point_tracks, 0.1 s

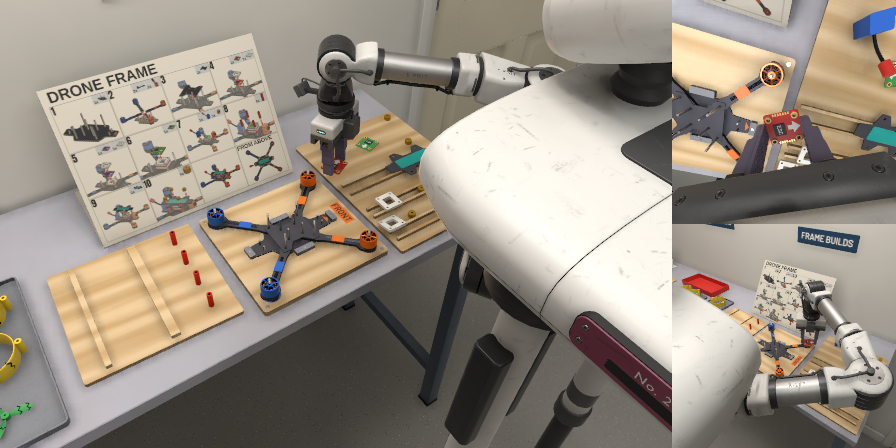R -3 -124 1130, -2 71 70, 46 -62 64, 41. Base. Camera 800, 2 -71 -70
0: (334.5, 109.5, 1.046)
1: (326.2, 169.3, 1.110)
2: (340.2, 152.6, 1.149)
base: (0.000, 0.000, 0.000)

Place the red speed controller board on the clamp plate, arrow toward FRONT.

0: (314.0, 127.7, 1.006)
1: (304.8, 186.1, 1.076)
2: (323.7, 173.2, 1.104)
